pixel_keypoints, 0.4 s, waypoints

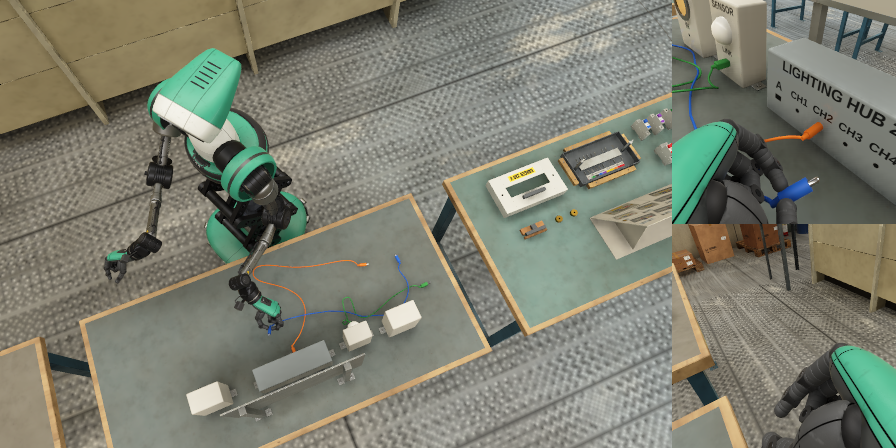R -798 194 1846, -31 85 43, -91 -39 13, 6, tips 15 32 125, 16 62 125, 6 44 74, -10 40 66, -21 39 59. L -239 387 1877, -3 88 48, -100 -5 4, 1, tips 18 -35 106, 19 -57 108, 6 -45 64, -10 -43 57, -21 -41 52. Base. Camera 1948, -1 -37 -93

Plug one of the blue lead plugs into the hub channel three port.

R283538500281580500277578499t500500500i500500500m500500499r500500500l500500500 L431622488433658494437657495t501495498i501505497m500500500r500500500l500500500 B500500500
